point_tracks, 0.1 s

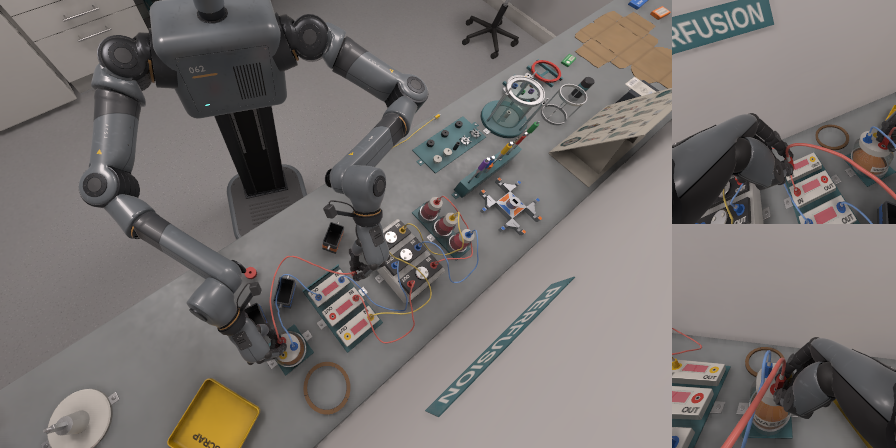R -147 294 803, 36 25 90, 33 87 -37, 0, tips 17 38 122, 25 64 127, 6 44 119, -14 43 56. L 47 110 770, -34 57 75, -61 -74 28, 0, tips 17 -43 123, 25 -62 127, 6 -33 114, -14 -43 56. Base. Camera 1780, 6 -40 -92
0: (247.6, 344.4, 0.695)
1: (275.4, 335.8, 0.807)
2: (277.5, 343.8, 0.800)
3: (0.017, 0.038, 0.122)
4: (0.025, 0.064, 0.127)
5: (0.006, 0.044, 0.119)
6: (-0.014, 0.043, 0.056)
10: (376.5, 242.4, 0.680)
11: (352.0, 265.2, 0.773)
12: (357.2, 271.6, 0.767)
13: (0.017, -0.043, 0.123)
14: (0.025, -0.062, 0.127)
15: (0.006, -0.033, 0.114)
16: (-0.014, -0.043, 0.056)
base: (0.000, 0.000, 0.000)

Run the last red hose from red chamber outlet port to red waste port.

0: (247.9, 344.6, 0.696)
1: (274.8, 332.9, 0.811)
2: (278.5, 347.1, 0.798)
3: (0.016, 0.028, 0.123)
4: (0.026, 0.070, 0.125)
5: (0.006, 0.062, 0.123)
6: (-0.014, 0.042, 0.061)
10: (376.7, 242.7, 0.681)
11: (352.2, 265.4, 0.773)
12: (357.3, 271.9, 0.767)
13: (0.026, -0.082, 0.099)
14: (0.022, -0.019, 0.102)
15: (0.006, -0.029, 0.110)
16: (-0.013, -0.043, 0.056)
